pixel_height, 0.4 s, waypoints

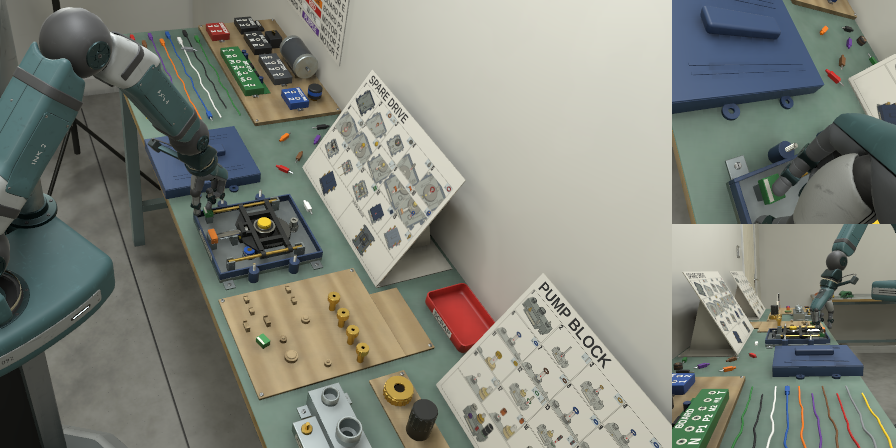R -155 1051 1178, -14 97 -20, 55 25 80, 12, tips 15 27 124, 16 64 125, 6 44 73. Base. Camera 1109, 8 67 74, 99 -12 0

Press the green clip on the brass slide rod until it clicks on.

R202211043500500501503t500501500i499507501m500500501
